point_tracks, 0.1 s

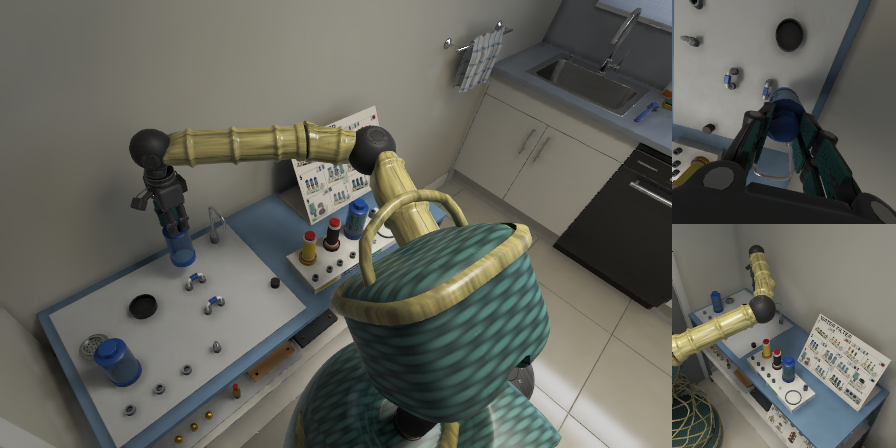R -417 -4 966, -12 66 74, -70 -59 41, 35. Camera 986, 11 -67 -73
0: (162.8, 187.1, 0.877)
1: (178.6, 227.7, 0.954)
2: (167.4, 215.1, 0.977)

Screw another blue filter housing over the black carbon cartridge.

0: (179.3, 180.1, 0.862)
1: (193.8, 219.9, 0.943)
2: (182.9, 211.9, 0.957)
